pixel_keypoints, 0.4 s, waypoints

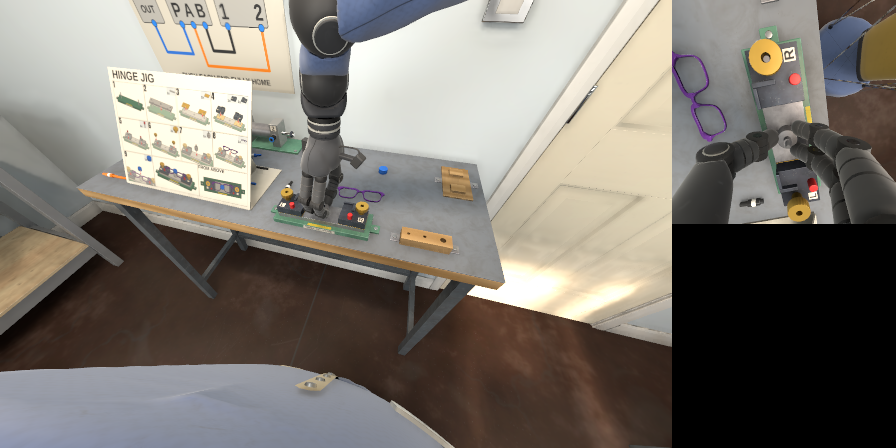R -29 -50 546, -4 68 73, -50 62 -60, 14, tips 0 -18 177, 15 19 178, -15 19 178. Base. Camera 427, 0 -66 -75

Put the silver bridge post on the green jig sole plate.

R486403500492461504483475496t500495500i500505500m500505500 B500500500
